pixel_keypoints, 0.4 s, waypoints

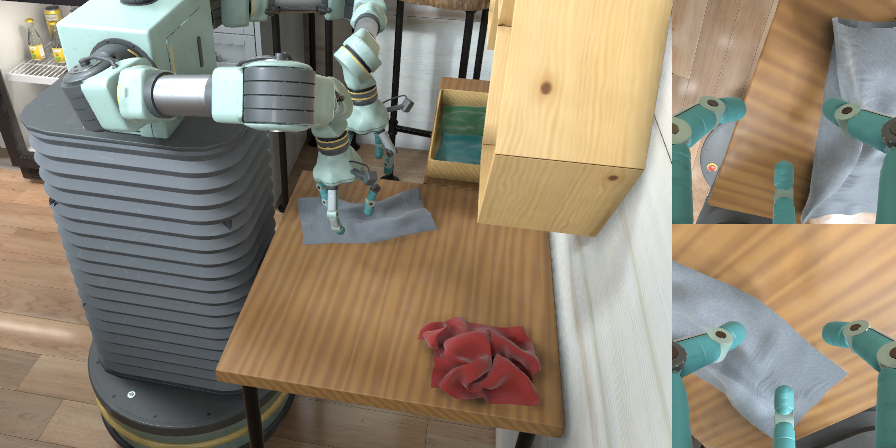R 21 -18 1288, 16 81 57, -97 25 -7, 69, tips 0 -42 147, 37 21 147, -37 21 146. L 81 -133 1434, 16 81 56, 65 34 -68, 69, tips 0 43 147, 37 -21 147, -37 -21 147. Base. Camera 846, 0 -79 -62

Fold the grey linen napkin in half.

R505409501536477505490496499t500500500i500500500m500500500 L527338497549421498517403498t500500500i501499500m499499500 B500500500
